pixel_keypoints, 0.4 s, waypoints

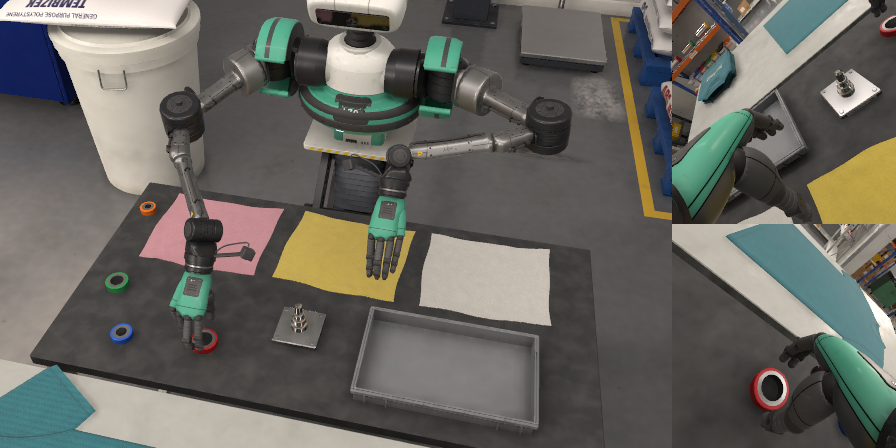R -286 228 1462, -1 74 67, -23 65 -72, 69, tips 15 4 125, 24 88 125, 6 89 125, -10 40 66, -22 39 59. L 91 67 1493, -1 75 67, 24 -65 73, 96, tips 15 12 123, 21 -106 124, 4 -106 125, -13 -107 122, -28 -104 102. Base. Camera 1193, 1 -74 -67

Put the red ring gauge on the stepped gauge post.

R361614513375649508363689515t500506500i500492500m500492500r500500500l500500500 L543482500 B500500500
